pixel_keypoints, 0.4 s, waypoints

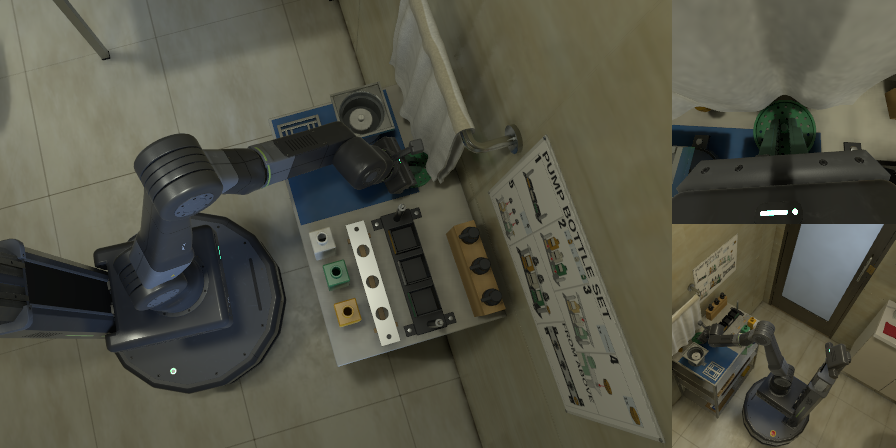R 172 -129 1248, 57 -8 82, 40 90 -19, 12. Camera 1984, 0 -20 -98

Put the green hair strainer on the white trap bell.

R528410450556403454560415456
